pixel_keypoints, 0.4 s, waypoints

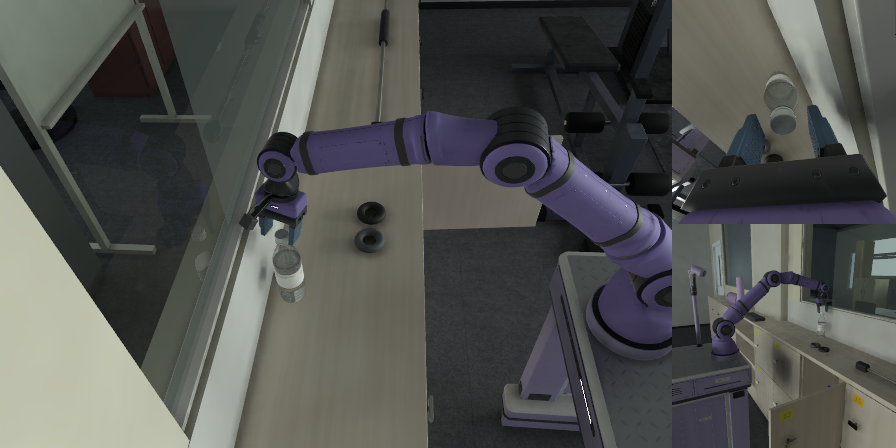R -118 15 1110, -8 75 66, -92 -31 24, 55. Camera 2023, -6 -68 -73

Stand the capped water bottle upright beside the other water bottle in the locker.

R464442534457527501432500509
